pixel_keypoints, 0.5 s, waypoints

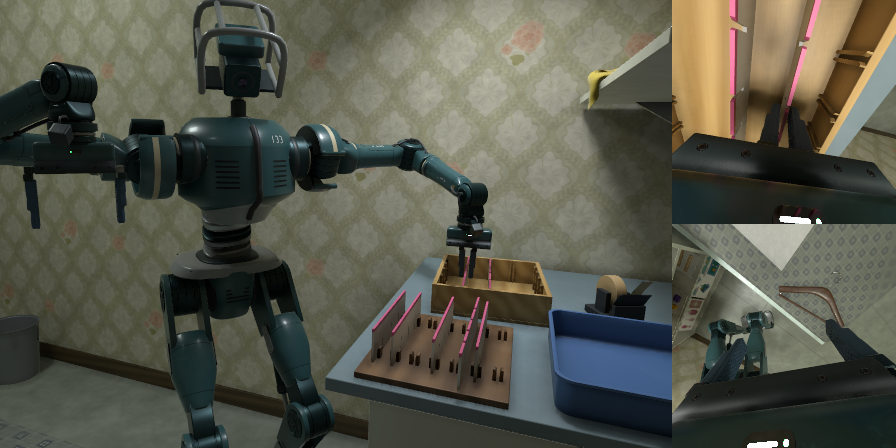R -416 -10 758, -2 98 18, -86 8 -51, 110. L 345 130 1237, -3 98 18, -95 -8 30, 13. Base. Camera 1180, 2 -98 -18

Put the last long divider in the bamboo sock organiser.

R239378500288485500198494500 L633489492623554492636556492 B500500500
